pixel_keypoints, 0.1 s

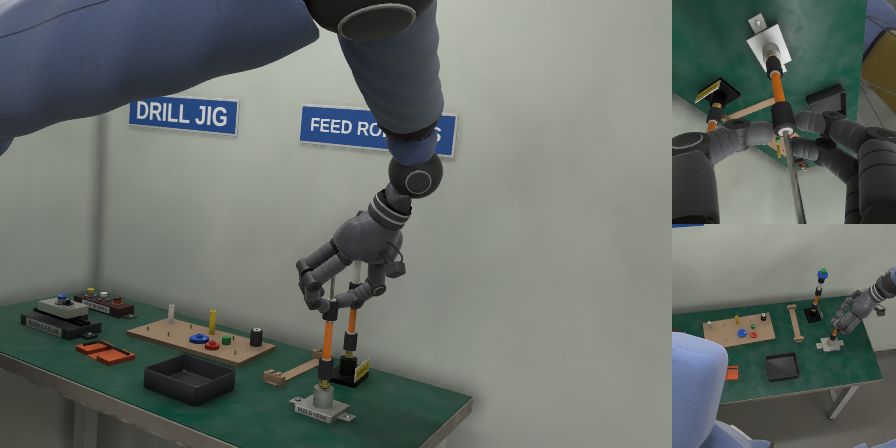R -14 127 1036, -48 77 43, -79 -17 -58, 17, tips 0 -21 159, 15 20 160, -15 17 159. Camera 441, 9 -99 -13

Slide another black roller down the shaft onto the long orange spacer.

R532526489505614491483609487t500496499i500504499m500505500
